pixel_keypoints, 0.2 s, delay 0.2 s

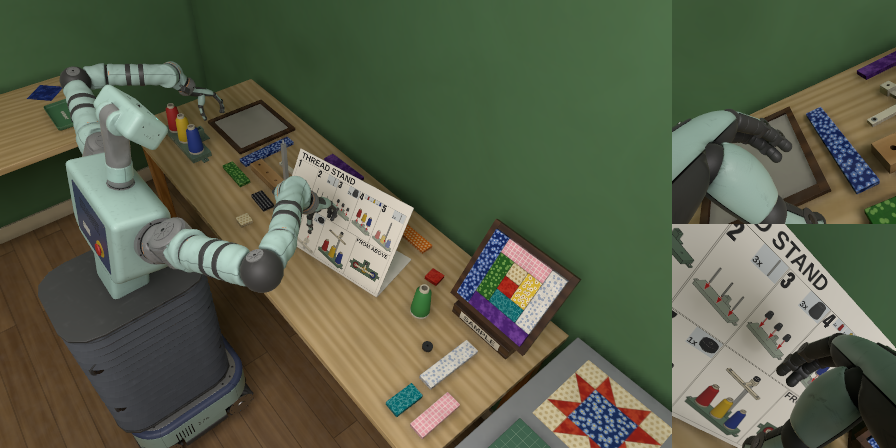R -43 -7 1495, -1 69 72, 78 -45 44, 58, tips 12 4 105, 20 75 105, 5 74 106. L -441 -397 1879, 24 85 46, -71 48 -51, 58, tips 12 -4 104, 20 -74 105, 5 -74 106. Base. Camera 1287, 1 -69 -72

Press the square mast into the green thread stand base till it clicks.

R483449500473504500495486500t500499500m500500500 L383301486386357477407342479t500500500i500500500m500500500 B500500500
